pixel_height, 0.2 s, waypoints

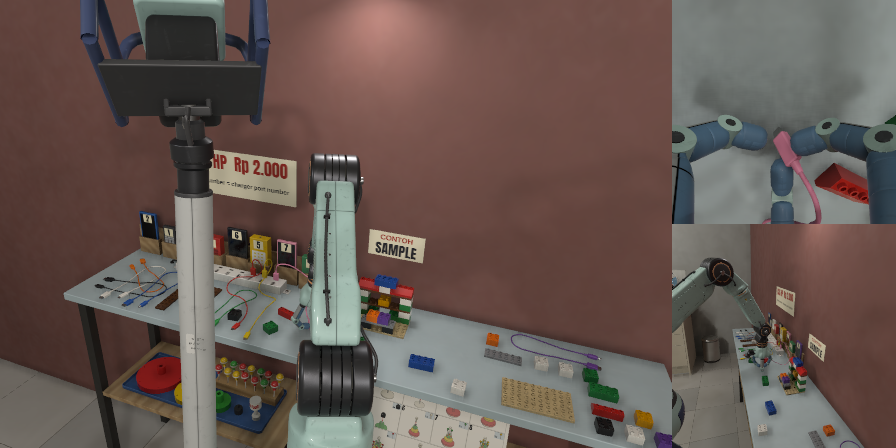R -41 815 1146, -11 99 7, -85 -13 50, 21, tips 0 -23 133, 15 6 129, -15 7 130. Base. Camera 829, 1 39 92, 100 -4 0

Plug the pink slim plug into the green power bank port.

R310326013t500500500i500500500m500500500
